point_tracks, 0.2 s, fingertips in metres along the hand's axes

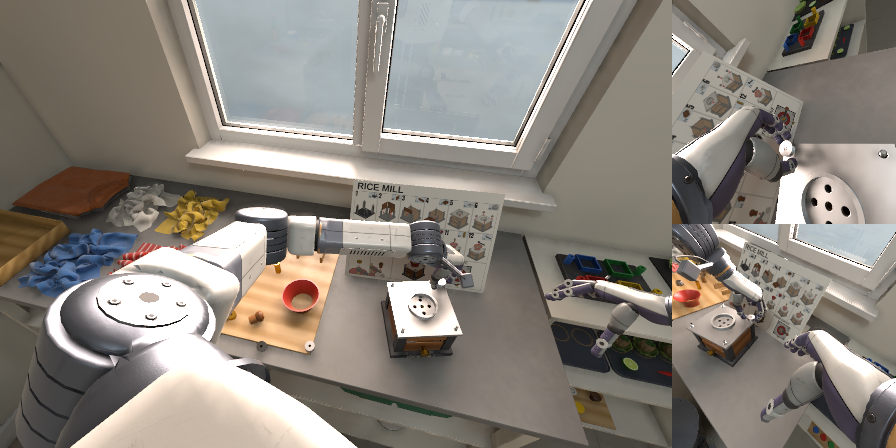R 469 191 567, -43 70 57, -17 -68 71, 96, tips 15 -12 123, 21 106 124, 4 106 125, -13 107 122, -28 104 102. L 273 148 748, 0 72 69, -84 37 -39, 30, tips 15 -24 124, 23 -69 125, 6 -69 125, -10 -41 64, -22 -40 57. Base. Camera 753, 0 -72 -69
0: (635.2, 284.8, 0.499)
1: (597.2, 349.4, 0.526)
2: (552.2, 294.9, 0.609)
3 thumb: (0.015, -0.012, 0.123)
4 index: (0.021, 0.106, 0.124)
5 middle: (0.004, 0.106, 0.125)
6 ring: (-0.013, 0.107, 0.122)
7 little: (-0.028, 0.104, 0.102)
10: (453.5, 249.6, 0.665)
11: (433.5, 284.5, 0.739)
12: (446.9, 276.0, 0.758)
13 thumb: (0.015, -0.024, 0.124)
14 index: (0.023, -0.069, 0.125)
15 middle: (0.006, -0.069, 0.125)
16 ring: (-0.010, -0.041, 0.064)
17 little: (-0.022, -0.040, 0.057)
base: (0.000, 0.000, 0.000)

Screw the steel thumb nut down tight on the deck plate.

0: (635.8, 285.1, 0.499)
1: (597.6, 349.7, 0.526)
2: (552.6, 295.1, 0.609)
10: (453.9, 249.1, 0.666)
11: (438.3, 286.8, 0.733)
12: (442.7, 272.7, 0.765)
13 thumb: (0.015, -0.024, 0.125)
16 ring: (-0.010, -0.041, 0.065)
17 little: (-0.021, -0.040, 0.059)
